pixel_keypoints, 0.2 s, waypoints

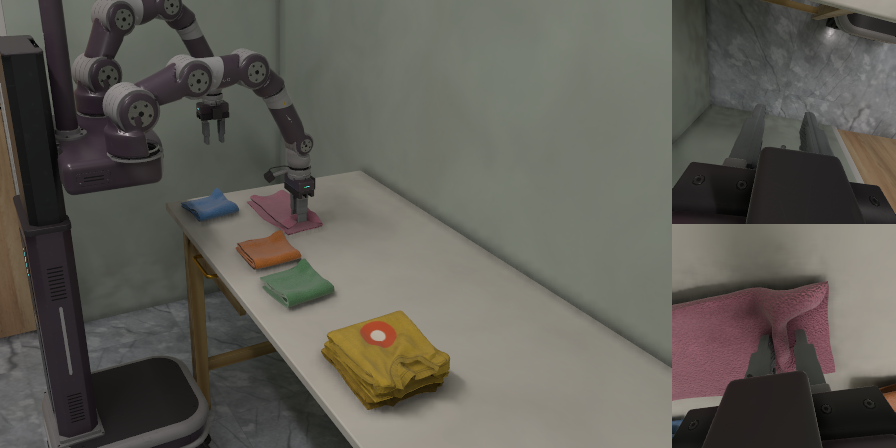R -108 -25 2048, -2 91 42, 50 38 -78, 24. L -400 -278 2305, -3 91 42, -87 18 -46, 40. Base. Camera 1648, 3 -91 -42

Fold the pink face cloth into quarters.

R463428497459480500468491495 L376319500
